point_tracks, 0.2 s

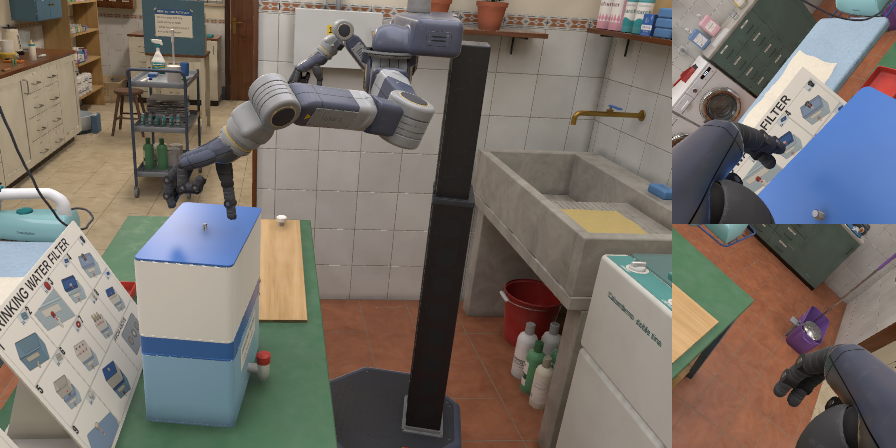R -99 -437 2008, -6 93 37, -98 1 -19, 53, tips 15 13 124, 24 81 126, 7 81 125, -10 40 66, -21 39 59. L -237 -33 1055, -17 93 33, 96 23 -18, 96, tips 16 10 124, 23 -105 125, 6 -98 126, -10 -40 66, -22 -39 60. Base. Camera 740, 6 -93 -37
0: (306.9, 55.4, 1.963)
1: (316.1, 92.7, 2.014)
2: (294.5, 92.0, 2.001)
3: (0.015, 0.013, 0.124)
4: (0.024, 0.081, 0.126)
5: (0.007, 0.081, 0.125)
6: (-0.010, 0.040, 0.066)
7: (-0.021, 0.039, 0.059)
10: (206.9, 137.8, 1.016)
11: (231.0, 212.0, 1.045)
12: (170.4, 197.1, 1.066)
13: (0.016, 0.010, 0.124)
14: (0.023, -0.105, 0.125)
15: (0.006, -0.098, 0.126)
16: (-0.010, -0.040, 0.066)
17: (-0.022, -0.039, 0.060)
base: (0.000, 0.000, 0.000)

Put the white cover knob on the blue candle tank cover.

0: (307.0, 55.4, 1.963)
1: (316.1, 92.7, 2.015)
2: (294.6, 92.0, 2.001)
4: (0.025, 0.081, 0.126)
7: (-0.021, 0.040, 0.059)
10: (206.9, 137.7, 1.016)
11: (231.0, 211.9, 1.045)
12: (170.5, 196.9, 1.066)
13: (0.015, 0.013, 0.123)
14: (0.023, -0.106, 0.125)
15: (0.006, -0.106, 0.125)
17: (-0.021, -0.039, 0.059)
